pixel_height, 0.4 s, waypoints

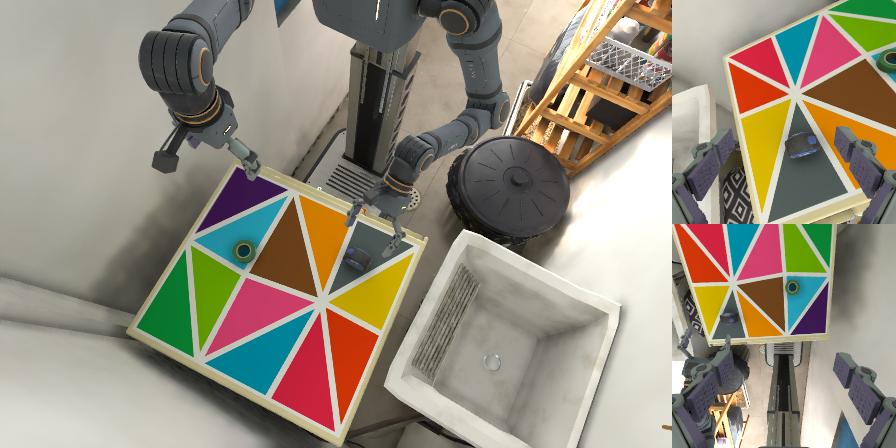R -179 615 336, 0 100 0, -86 0 51, 106. L 82 910 286, -40 68 -61, -70 21 69, 106. Camera 1090, 1 94 34, 100 -1 0

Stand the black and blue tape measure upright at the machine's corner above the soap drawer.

R224158475 L371227103520471516500
